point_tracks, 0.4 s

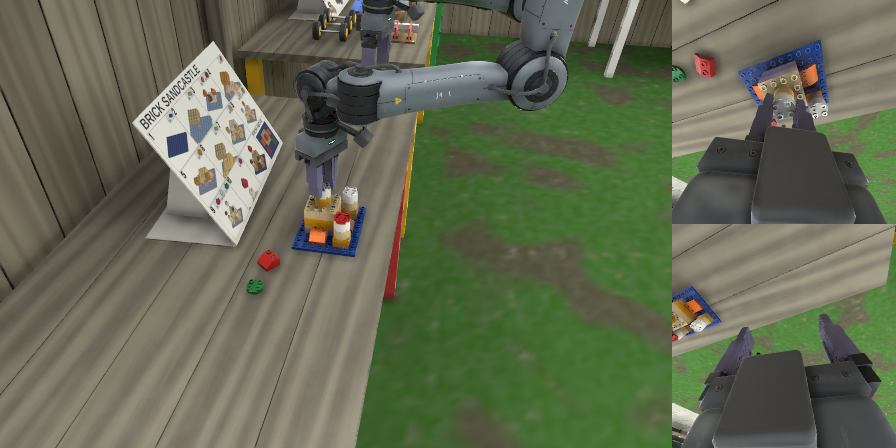R 92 -362 1156, 0 79 62, 37 -57 73, 94. L -27 -74 993, 0 79 61, 66 -46 59, 31. Base. Camera 660, 0 -79 -62
0: (377.6, 10.6, 1.082)
1: (366.8, 74.2, 1.115)
2: (382.5, 57.0, 1.198)
10: (320.5, 130.5, 0.919)
11: (330.0, 180.1, 1.008)
12: (312.8, 190.8, 0.978)
base: (0.000, 0.000, 0.000)

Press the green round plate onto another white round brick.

0: (377.8, 10.4, 1.082)
1: (367.0, 74.0, 1.114)
2: (382.6, 56.8, 1.198)
10: (320.5, 130.5, 0.919)
11: (332.6, 178.6, 1.013)
12: (310.1, 192.5, 0.974)
